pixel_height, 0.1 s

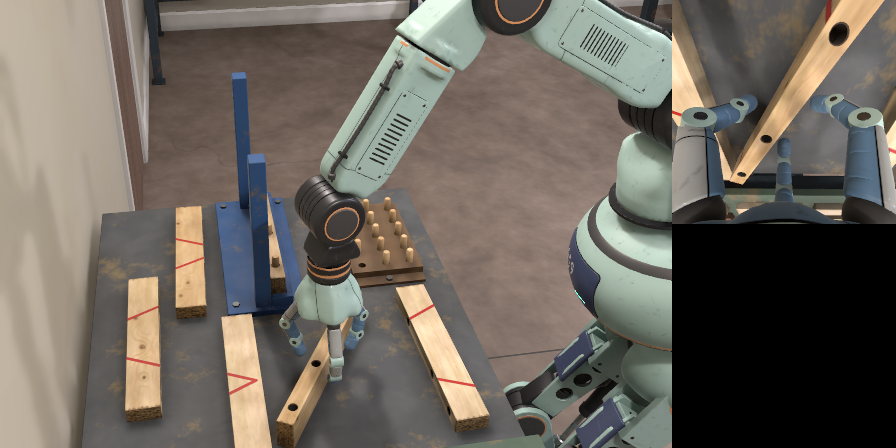R -2 834 902, 0 100 0, 95 0 -32, 68, tips 0 -43 147, 36 21 146, -36 21 146. Base. Camera 876, 1 56 83, 100 -1 0

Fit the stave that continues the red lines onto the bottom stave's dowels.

R327354042500500500484t500512500i490494500m510494500 B500500500
